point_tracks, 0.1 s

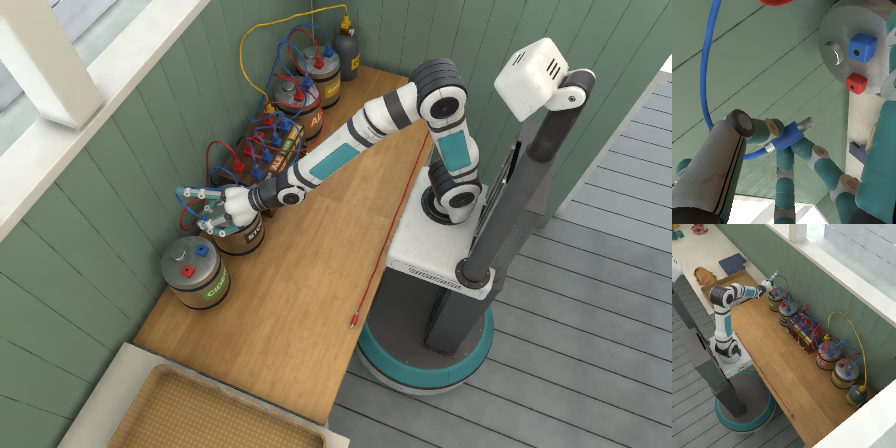R -337 -11 1218, -91 31 29, 14 86 -49, 14, tips 0 -13 145, 111 -36 130, 7 14 145, -8 13 144, -100 -33 140. Base. Camera 1395, 0 -51 -86
0: (243.1, 203.6, 1.184)
1: (203.0, 213.0, 1.226)
2: (203.1, 224.3, 1.210)
3: (0.000, -0.013, 0.145)
4: (0.111, -0.036, 0.130)
5: (0.007, 0.014, 0.145)
6: (-0.008, 0.013, 0.144)
7: (-0.100, -0.033, 0.140)
base: (0.000, 0.000, 0.000)

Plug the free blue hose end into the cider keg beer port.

0: (237.7, 215.5, 1.222)
1: (198.9, 223.1, 1.265)
2: (198.6, 234.4, 1.249)
3: (0.000, 0.018, 0.118)
4: (0.111, -0.036, 0.129)
5: (-0.006, -0.012, 0.124)
6: (0.007, -0.012, 0.123)
7: (-0.102, -0.033, 0.139)
